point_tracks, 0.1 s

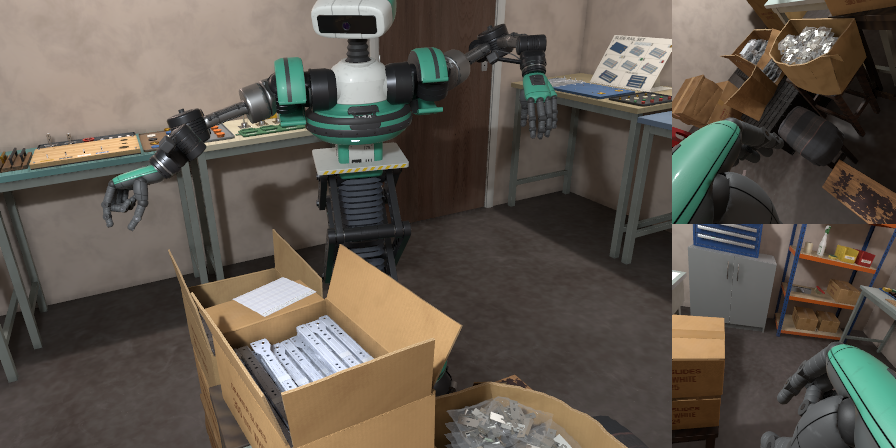R -455 -3 1174, -16 99 -6, -98 -16 -7, 16, tips 15 25 125, 15 69 126, 6 44 74, -10 40 66, -21 39 60. L 503 -250 1439, 5 91 41, 5 -41 91, 96, tips 15 12 123, 21 -106 124, 4 -106 125, -13 -107 122, -28 -104 102. Base. Camera 1483, -5 -92 -40
0: (130.5, 166.1, 1.181)
1: (129.0, 222.9, 1.175)
2: (111.7, 220.2, 1.172)
3: (0.015, 0.025, 0.125)
4: (0.015, 0.069, 0.126)
5: (0.006, 0.044, 0.074)
6: (-0.010, 0.040, 0.066)
7: (-0.021, 0.039, 0.060)
10: (532.7, 79.9, 1.391)
11: (522.7, 121.5, 1.492)
12: (534.8, 132.6, 1.386)
13: (0.015, 0.012, 0.123)
14: (0.021, -0.106, 0.124)
15: (0.004, -0.106, 0.125)
16: (-0.013, -0.107, 0.122)
17: (-0.028, -0.104, 0.102)
base: (0.000, 0.000, 0.000)

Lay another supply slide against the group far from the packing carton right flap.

0: (130.5, 167.0, 1.179)
1: (129.1, 223.9, 1.173)
2: (111.7, 221.2, 1.171)
10: (533.2, 80.4, 1.389)
11: (523.1, 122.0, 1.490)
12: (535.3, 133.3, 1.384)
base: (-0.018, 0.005, -0.063)
